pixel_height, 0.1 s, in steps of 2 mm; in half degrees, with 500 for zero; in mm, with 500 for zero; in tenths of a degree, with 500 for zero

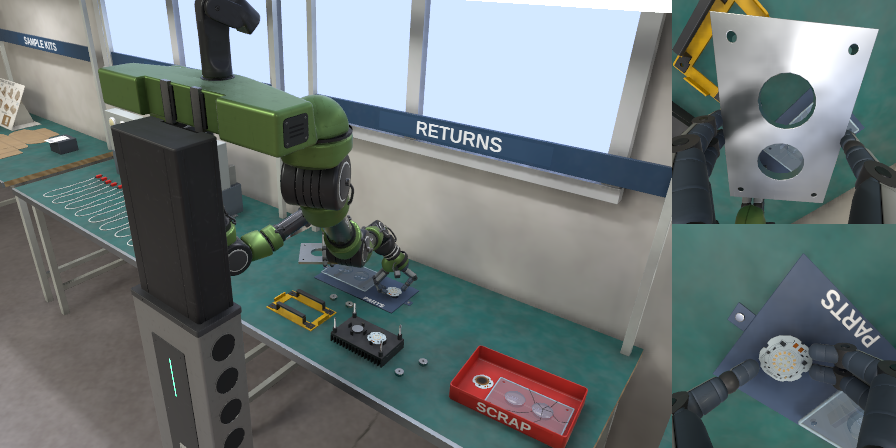R 195 1060 1575, 1 100 0, -100 1 -9, 48, tips 0 -33 129, 12 32 130, -12 32 131. L -26 931 1621, 1 100 -1, 1 1 100, 121, tips 0 69 146, 12 -69 147, -12 -69 147. Base. Camera 1862, 0 45 89, 100 0 0

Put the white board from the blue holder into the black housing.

R393291400500500500501t500500500i500500500m500500499 L328251466500500500485t500476504i500523504m500520504
